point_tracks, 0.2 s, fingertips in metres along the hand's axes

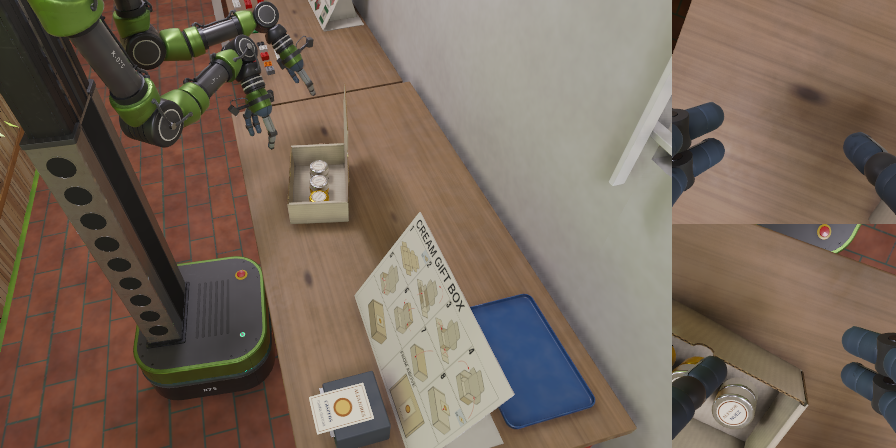R -208 -248 1416, 0 69 72, -61 -57 55, 67, tips 0 -42 145, 12 41 147, -12 41 147. L -97 -441 1569, 32 45 83, 51 66 -55, 69, tips 0 44 145, 12 -43 147, -12 -42 147. Base. Camera 1052, -4 -67 -74
0: (257.1, 99.0, 1.330)
1: (270.2, 143.1, 1.392)
2: (254.0, 128.8, 1.440)
3 thumb: (0.000, -0.042, 0.145)
4 index: (0.012, 0.041, 0.147)
5 middle: (-0.012, 0.041, 0.147)
10: (289.2, 55.1, 1.469)
11: (311.1, 90.3, 1.545)
12: (297.6, 75.8, 1.594)
13 thumb: (0.000, 0.044, 0.145)
14 index: (0.012, -0.043, 0.147)
15 middle: (-0.012, -0.042, 0.147)
base: (0.000, 0.000, 0.000)

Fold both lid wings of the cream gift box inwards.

0: (257.3, 99.2, 1.329)
1: (270.4, 143.3, 1.392)
2: (254.2, 128.9, 1.439)
4 index: (0.012, 0.042, 0.147)
5 middle: (-0.012, 0.042, 0.147)
10: (289.4, 55.3, 1.469)
11: (311.3, 90.5, 1.544)
12: (297.8, 75.9, 1.594)
14 index: (0.012, -0.044, 0.147)
15 middle: (-0.012, -0.044, 0.147)
base: (-0.007, 0.032, -0.056)
